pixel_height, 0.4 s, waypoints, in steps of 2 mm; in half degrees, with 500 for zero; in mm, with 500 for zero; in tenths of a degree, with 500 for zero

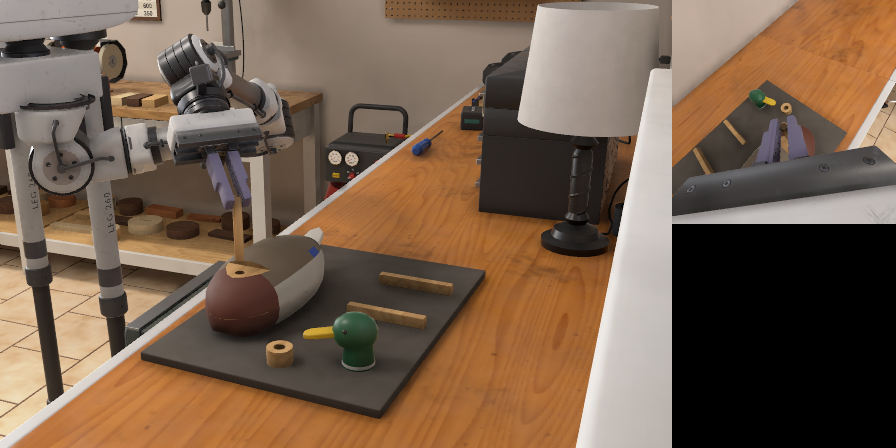R -127 300 964, 34 64 -69, -90 0 -44, 11. Base. Camera 1508, 0 33 94, 100 1 0

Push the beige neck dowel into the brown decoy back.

R235214592500500500497 B500500500
